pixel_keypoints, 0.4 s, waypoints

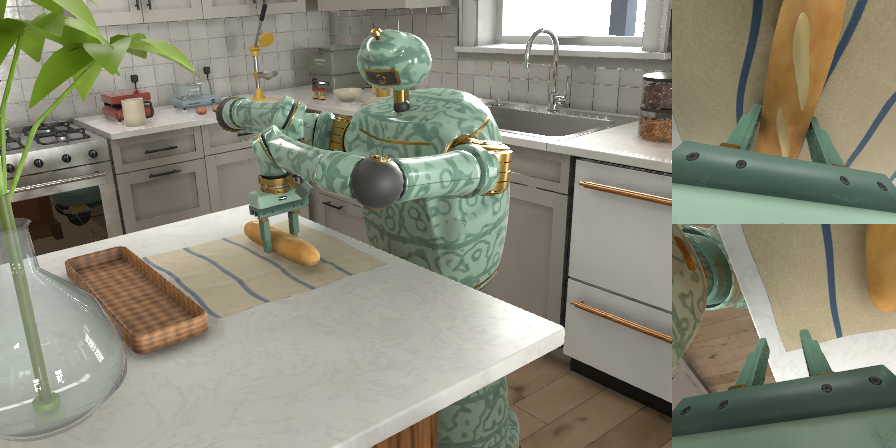R -96 -54 1563, 6 94 33, -82 23 -52, 40. L -118 41 1389, 6 94 33, -82 24 -53, 55. Base. Camera 514, -5 -94 -33

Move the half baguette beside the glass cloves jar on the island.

R455393500 L440454502424543498463526506 B500500500
